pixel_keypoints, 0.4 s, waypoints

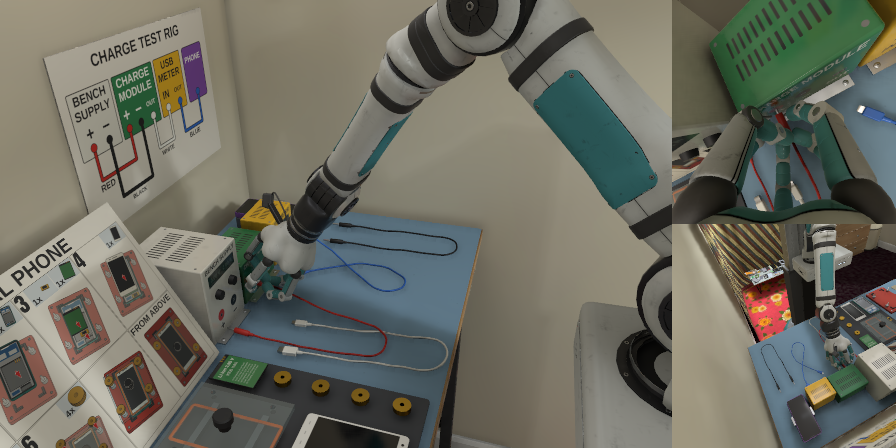R -138 107 1042, -53 64 56, 80 60 8, 9, tips 0 5 126, 17 -6 147, 9 14 132, -10 12 130, -18 -6 146. Base. Camera 647, -4 -87 -50

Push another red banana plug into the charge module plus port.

R448524505412578505421588505t500500500i500500501m493491494r507493497l500500500 B500500500
